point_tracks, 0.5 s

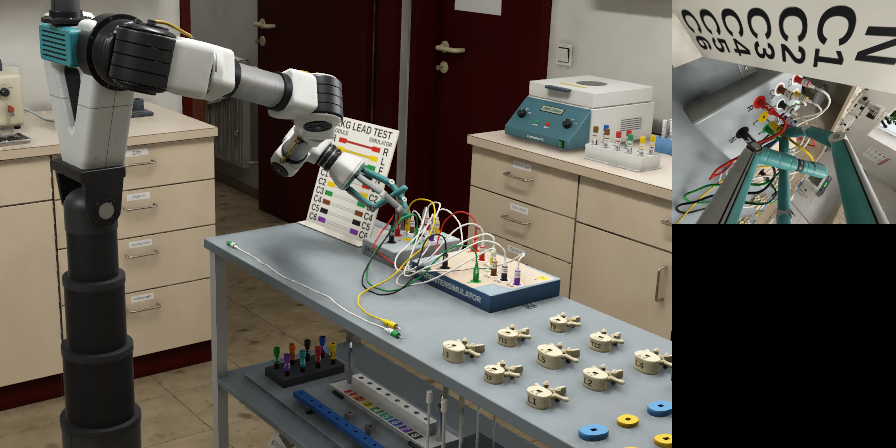R 158 -18 2420, 79 62 1, 57 -73 -38, 34, tips 0 53 154, 7 4 198, -7 4 199. Base. Camera 763, 2 -96 -28
0: (362.5, 183.0, 2.418)
1: (396.6, 223.5, 2.430)
2: (410.5, 206.5, 2.410)
3: (0.000, 0.053, 0.154)
4: (0.007, 0.004, 0.198)
5: (-0.007, 0.004, 0.199)
base: (0.000, 0.000, 0.000)

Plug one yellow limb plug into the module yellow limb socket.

0: (361.5, 188.5, 2.423)
1: (398.0, 226.1, 2.432)
2: (407.8, 213.8, 2.417)
4: (-0.003, 0.003, 0.195)
5: (0.002, 0.004, 0.196)
